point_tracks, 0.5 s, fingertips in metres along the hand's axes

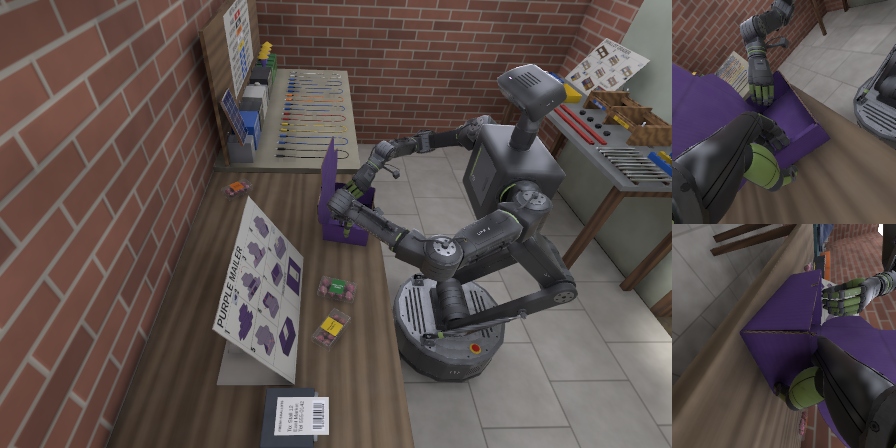R 49 -113 1409, -70 46 55, -15 65 -74, 13, tips 15 35 122, 21 64 124, 4 62 124, -12 61 122, -27 63 109. L 40 16 1177, -6 71 70, -20 68 -71, 33, tips 15 -23 124, 21 -71 125, 4 -71 125, -12 -71 122, -27 -73 110. Base. Camera 905, 4 -73 -68
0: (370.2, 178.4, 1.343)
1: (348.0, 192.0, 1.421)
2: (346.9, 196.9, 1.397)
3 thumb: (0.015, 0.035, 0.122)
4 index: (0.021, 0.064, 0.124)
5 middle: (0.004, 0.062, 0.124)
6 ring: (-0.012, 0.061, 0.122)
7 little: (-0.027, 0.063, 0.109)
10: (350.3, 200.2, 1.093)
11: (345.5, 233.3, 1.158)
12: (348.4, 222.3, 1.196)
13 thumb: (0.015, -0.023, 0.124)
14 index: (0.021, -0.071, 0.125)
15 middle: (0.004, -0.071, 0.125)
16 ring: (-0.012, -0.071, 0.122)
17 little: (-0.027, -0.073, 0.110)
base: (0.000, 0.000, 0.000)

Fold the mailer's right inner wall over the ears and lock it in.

0: (370.4, 176.2, 1.357)
1: (347.1, 192.3, 1.419)
2: (347.0, 195.0, 1.403)
3 thumb: (0.019, 0.063, 0.110)
4 index: (0.020, 0.050, 0.119)
5 middle: (0.004, 0.055, 0.121)
7 little: (-0.027, 0.063, 0.110)
10: (349.9, 202.8, 1.102)
11: (345.3, 236.2, 1.163)
12: (348.3, 225.1, 1.203)
13 thumb: (0.014, -0.022, 0.124)
14 index: (0.022, -0.074, 0.127)
